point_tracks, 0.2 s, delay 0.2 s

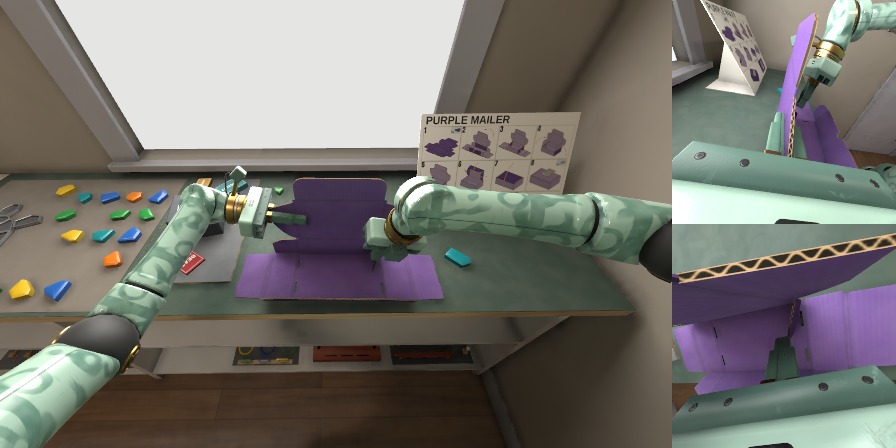R 91 69 569, -22 47 86, 98 12 18, 0. L -78 -15 564, 98 13 12, -1 75 -66, 3. Base. Head 0 46. Camera 1337, 0 -69 -72
0: (398.6, 229.9, 0.466)
1: (371.3, 253.0, 0.568)
2: (379.7, 253.9, 0.571)
10: (244.8, 209.2, 0.549)
11: (299.6, 220.1, 0.556)
12: (300.6, 212.7, 0.571)
base: (0.000, 0.000, 0.000)
head: (-0.002, 0.804)

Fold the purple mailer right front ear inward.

0: (436.2, 258.9, 0.416)
1: (398.4, 290.5, 0.501)
2: (407.8, 291.9, 0.504)
10: (245.9, 210.9, 0.553)
11: (300.2, 221.7, 0.561)
12: (301.2, 215.1, 0.574)
